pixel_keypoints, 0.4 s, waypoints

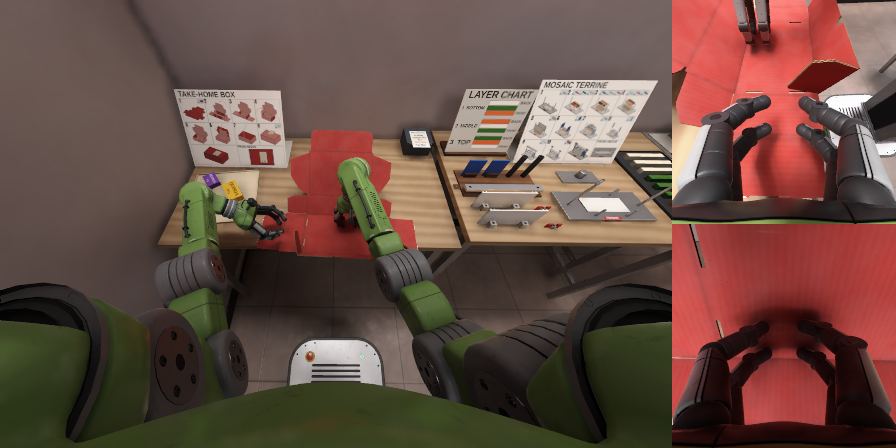R 50 -9 843, 0 53 85, -100 0 0, 30, tips 18 -23 146, 18 23 146, -18 23 146, -18 -23 146. L -196 8 774, 80 34 50, -5 86 -50, 30, tips 18 23 147, 18 -23 147, -18 -23 146, -18 23 147. Base. Head 0 57. Camera 723, 0 -54 -84

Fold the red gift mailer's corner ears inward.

R514469508521498506504498506t501500501i500505502m500499500r500499501 L407463558441485546440472570t500499500i500500500m500500500r500500500 B500500500
